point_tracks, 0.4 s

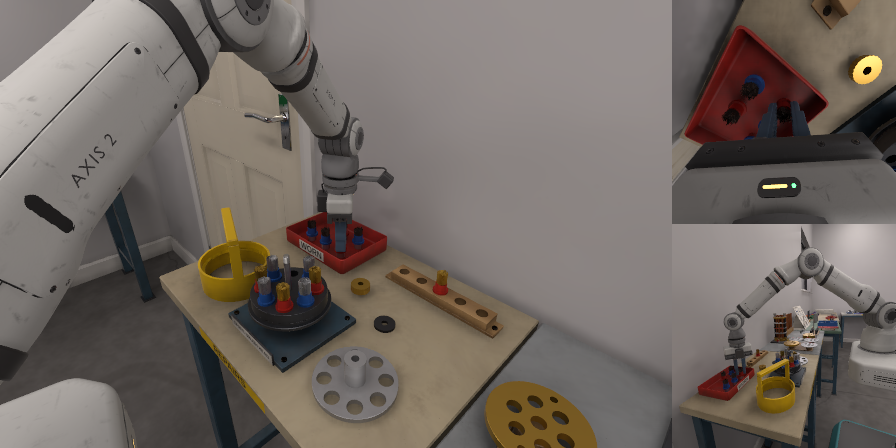R 10 38 782, 1 88 47, -5 47 -88, 19. Base. Camera 1243, -1 -88 -47
0: (339.7, 188.3, 0.725)
1: (340.3, 236.7, 0.799)
2: (339.6, 246.3, 0.765)
base: (0.000, 0.000, 0.000)

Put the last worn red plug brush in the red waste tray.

0: (339.5, 188.4, 0.725)
1: (340.2, 235.4, 0.804)
2: (339.2, 247.9, 0.759)
